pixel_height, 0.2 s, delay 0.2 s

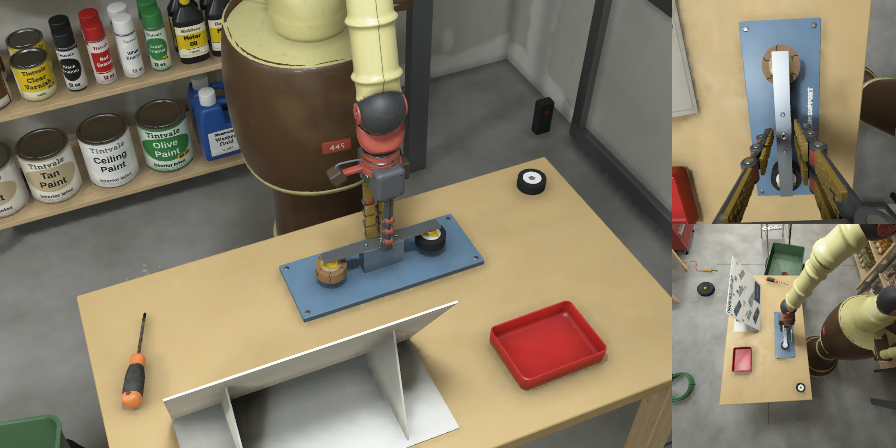R 41 1077 1075, 1 100 -1, -36 1 93, 31. Base. Camera 1166, -3 70 72, 100 4 0

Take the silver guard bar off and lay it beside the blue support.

R381233089500500500484 B500500500
